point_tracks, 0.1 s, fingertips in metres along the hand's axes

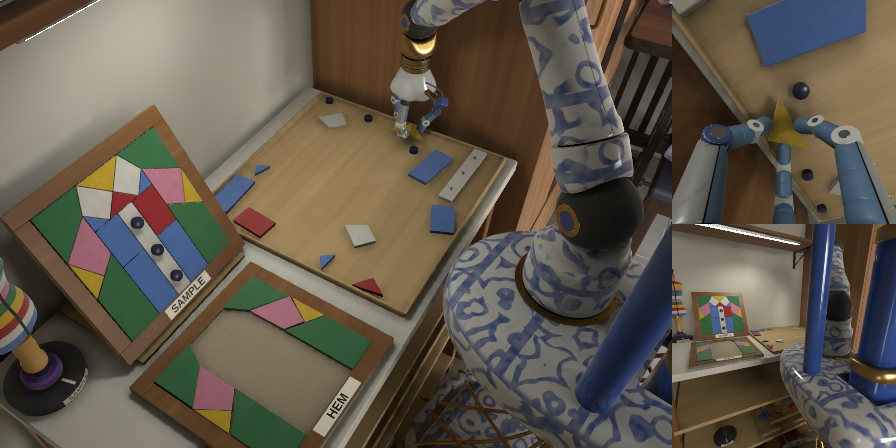R 157 -209 1300, 0 68 73, -100 2 -2, 29, tips 0 -23 146, 19 11 146, -19 11 146. Base. Camera 845, -1 -68 -73
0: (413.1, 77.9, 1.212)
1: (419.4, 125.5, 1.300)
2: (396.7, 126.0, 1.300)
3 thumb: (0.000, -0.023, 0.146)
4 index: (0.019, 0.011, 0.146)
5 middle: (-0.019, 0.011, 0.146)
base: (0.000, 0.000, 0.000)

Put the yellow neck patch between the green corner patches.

0: (407.4, 75.1, 1.181)
1: (410.2, 124.6, 1.268)
2: (393.9, 124.1, 1.269)
3 thumb: (0.000, -0.019, 0.145)
4 index: (0.012, 0.007, 0.144)
5 middle: (-0.012, 0.008, 0.144)
